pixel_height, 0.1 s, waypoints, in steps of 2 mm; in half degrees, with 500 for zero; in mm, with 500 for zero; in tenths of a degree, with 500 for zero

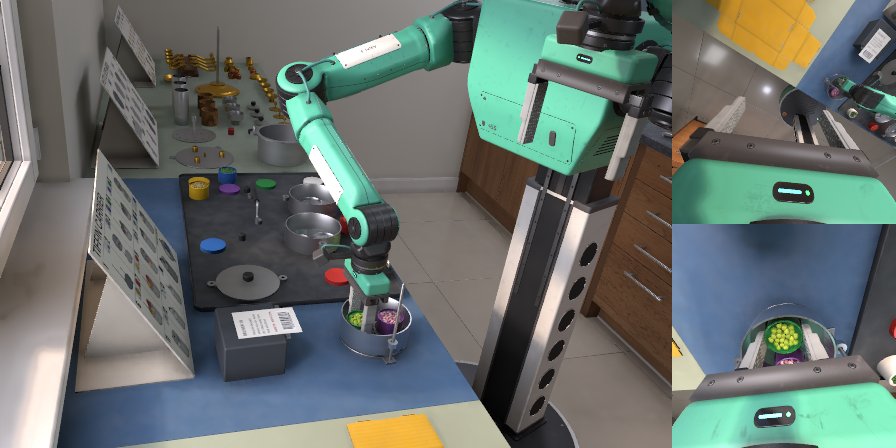R 120 696 964, 1 100 0, -35 0 94, 52. L 295 217 668, 0 100 1, -60 -1 80, 110. Base. Camera 1504, 5 46 89, 99 -10 0

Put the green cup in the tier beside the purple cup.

R359321400500500502490 L568149643499500499500 B500500500
